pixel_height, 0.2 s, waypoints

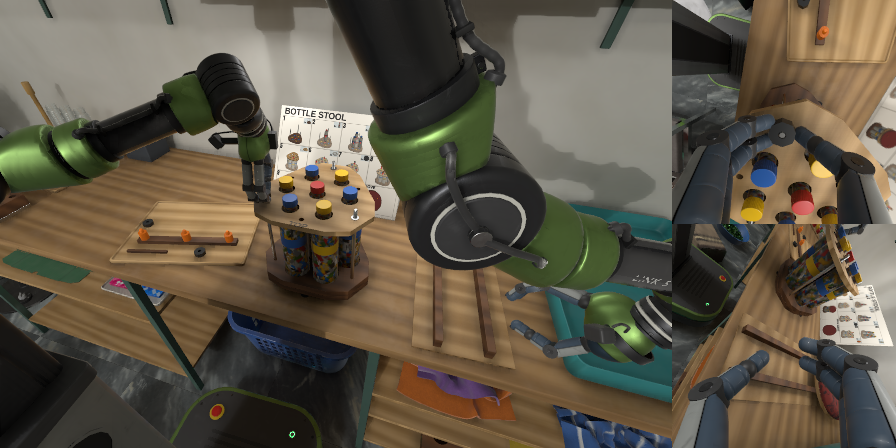R 302 426 291, -62 54 58, -3 -75 66, 32, tips 0 -25 145, 12 24 147, -12 24 147. L -151 364 540, 0 100 -1, 10 1 99, 20, tips 0 19 144, 12 -18 146, -12 -18 146. Base. Camera 604, 0 64 77, 100 0 0

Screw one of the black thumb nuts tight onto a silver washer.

R520310178500500500499t500500500i500500500m500500500 L263191241501564499484t500480491i500518493m500515494 B500500500
